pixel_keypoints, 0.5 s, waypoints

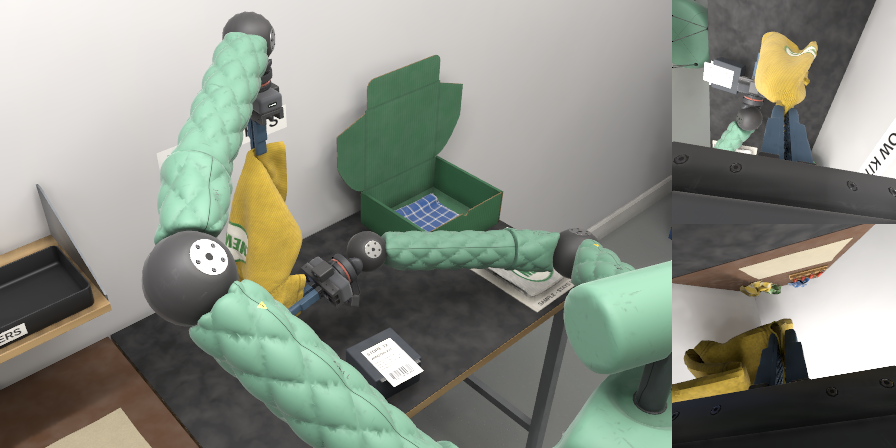R -93 174 1536, -77 55 -33, 61 46 -64, 5. L -143 -143 1374, 2 81 59, -63 -45 63, 3. Base. Camera 1223, -2 -81 -59

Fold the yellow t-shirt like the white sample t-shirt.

R499569498453616498458623501 L416295500419382498424387501 B500500500
